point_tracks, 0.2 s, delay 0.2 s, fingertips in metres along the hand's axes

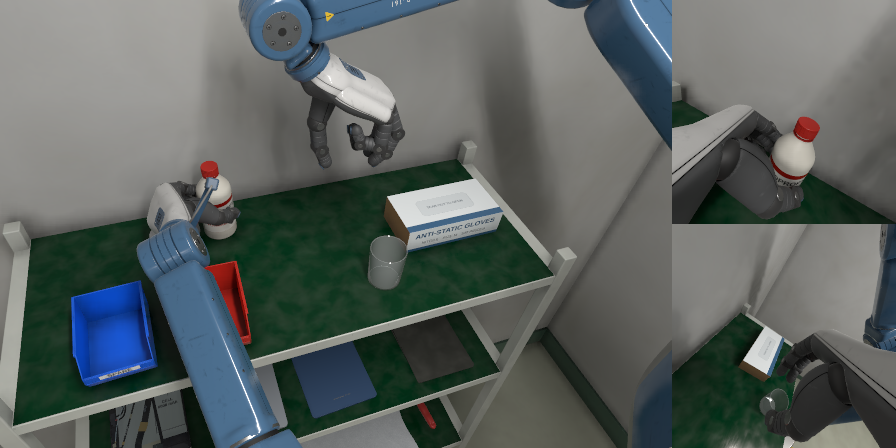R 22 -117 841, -5 71 70, 96 -16 24, 60, tips 21 25 177, 34 107 178, 9 107 178, -14 57 94, -31 56 85. L -243 -39 1007, 39 -6 92, 85 41 -34, 58, tips 22 -26 177, 30 -104 178, 6 -105 178, -17 -100 173, -39 -102 155. Camera 763, 5 -71 -70
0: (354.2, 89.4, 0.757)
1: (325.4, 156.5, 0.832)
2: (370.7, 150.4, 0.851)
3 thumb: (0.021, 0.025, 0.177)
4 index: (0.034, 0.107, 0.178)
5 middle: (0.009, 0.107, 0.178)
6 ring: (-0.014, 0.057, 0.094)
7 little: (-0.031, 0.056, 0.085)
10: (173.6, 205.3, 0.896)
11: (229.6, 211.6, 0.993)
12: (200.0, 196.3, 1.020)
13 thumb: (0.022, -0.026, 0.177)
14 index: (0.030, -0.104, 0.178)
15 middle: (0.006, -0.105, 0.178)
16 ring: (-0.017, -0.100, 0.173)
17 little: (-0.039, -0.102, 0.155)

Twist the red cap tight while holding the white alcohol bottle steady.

0: (354.4, 89.3, 0.757)
1: (325.7, 156.3, 0.832)
2: (370.9, 150.3, 0.851)
3 thumb: (0.021, 0.026, 0.177)
4 index: (0.033, 0.107, 0.178)
7 little: (-0.030, 0.056, 0.084)
10: (174.0, 205.5, 0.897)
11: (226.9, 210.3, 0.997)
12: (202.9, 198.0, 1.018)
13 thumb: (0.023, -0.045, 0.174)
14 index: (0.029, -0.093, 0.176)
15 middle: (0.006, -0.099, 0.177)
16 ring: (-0.017, -0.098, 0.173)
